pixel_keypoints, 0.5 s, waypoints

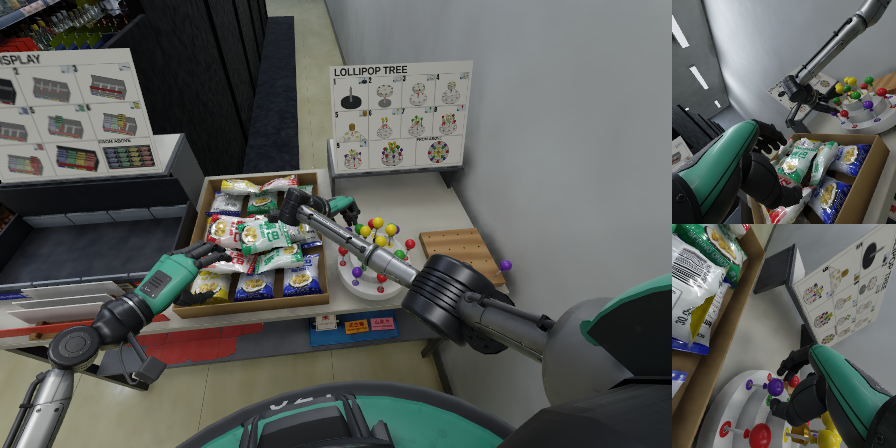R 35 14 741, 52 64 56, 28 -75 59, 33, tips 15 23 124, 24 71 125, 6 71 125, -9 39 64, -22 40 57. L -238 103 548, 26 14 96, -40 92 -2, 64, tips 15 -7 124, 21 -86 125, 4 -86 125, -12 -87 121, -27 -89 109. Base. Camera 676, 0 -63 -77

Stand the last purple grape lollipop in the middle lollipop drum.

R505423445524489449530463455t500499500i500501500m500501500r499501502l501500502 L329581500373603500388549500t501500500i500499500m499500500r500500500 B500500500
